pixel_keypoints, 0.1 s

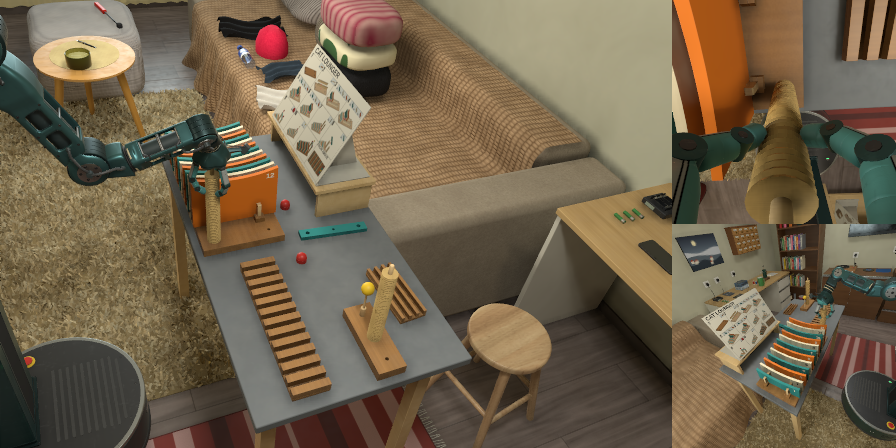R -339 -98 1607, -12 74 67, -17 65 -74, 32, tips 0 -25 151, 21 12 151, -21 12 152. Base. Camera 2014, 11 -74 -66

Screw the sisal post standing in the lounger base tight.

R375391500381440495371450504t500515494i482490490m520488488 B500500500
